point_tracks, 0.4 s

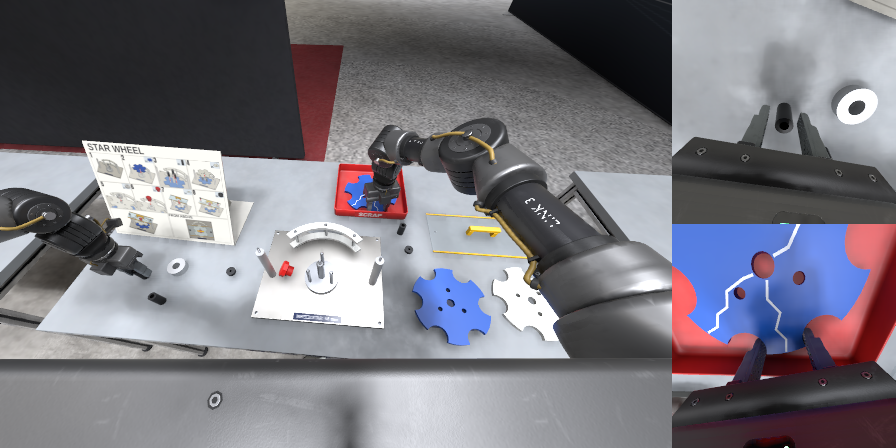R 151 -54 822, 0 58 81, 98 -15 11, 52. L -583 141 661, 0 58 81, 100 6 -5, 40. Base. Head 0 54. Camera 640, 0 -58 -81
0: (381.6, 184.5, 0.725)
1: (366.6, 209.5, 0.818)
2: (385.4, 206.8, 0.826)
10: (103.5, 251.2, 0.564)
11: (147.3, 271.5, 0.660)
12: (128.0, 270.0, 0.663)
base: (0.000, 0.000, 0.000)
head: (-0.001, 0.948)

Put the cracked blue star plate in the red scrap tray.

0: (381.5, 184.7, 0.726)
1: (364.2, 210.1, 0.818)
2: (387.7, 206.6, 0.828)
10: (103.6, 251.2, 0.564)
11: (148.6, 271.6, 0.660)
12: (126.7, 269.9, 0.663)
